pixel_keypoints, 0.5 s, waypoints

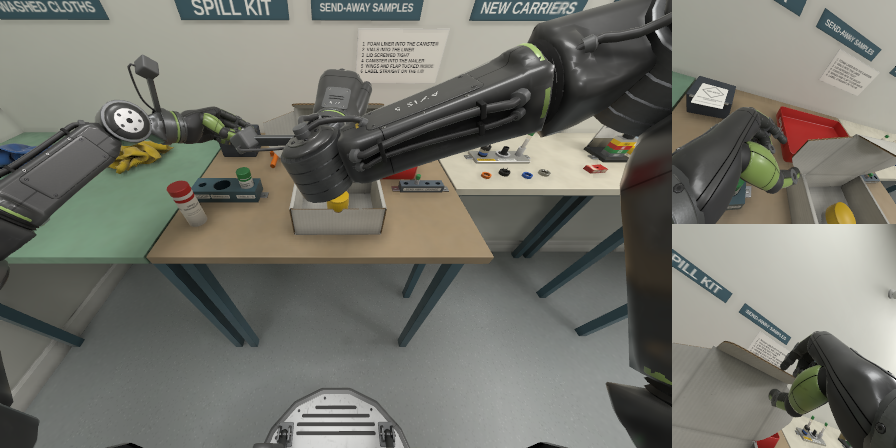R 4 -203 422, 12 -18 98, 13 -97 -19, 19, tips 15 23 124, 15 69 125, 7 44 75, -10 40 66, -21 39 59. L -204 -211 544, 87 23 43, 15 71 -69, 24, tips 15 -20 125, 15 -74 125, 6 -43 74, -10 -41 66, -22 -39 60. Base. Head 0 46. Camera 1258, 0 -69 -72

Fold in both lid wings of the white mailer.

R553303497526374491531340512t500500500i500502500m500500500r500500499l500500500 L356332501412372496414358505t500501500i500500500m500500500r500501500l501500500 B500500500 E499500
